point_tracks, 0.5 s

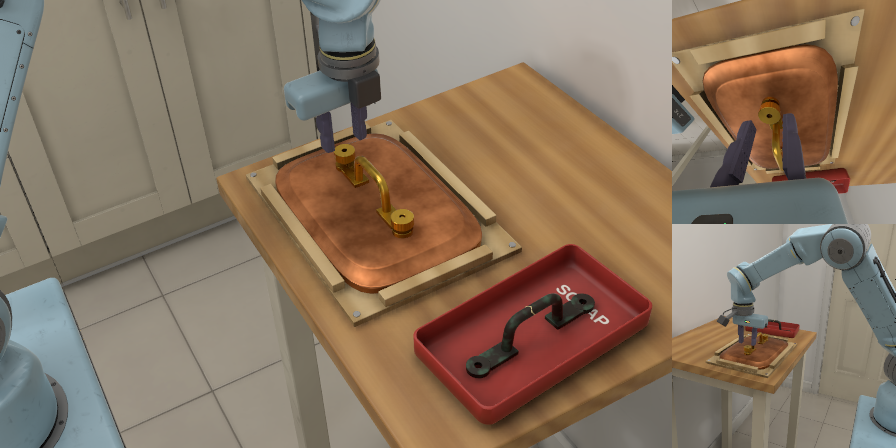R 23 -114 1075, 9 75 66, 87 -38 32, 33. Camera 709, -8 -74 -67
0: (346.2, 41.5, 0.995)
1: (335.2, 136.5, 1.066)
2: (372.8, 121.3, 1.083)

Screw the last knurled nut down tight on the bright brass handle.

0: (332.9, 39.1, 1.002)
1: (343.8, 138.4, 1.062)
2: (339.8, 113.7, 1.101)
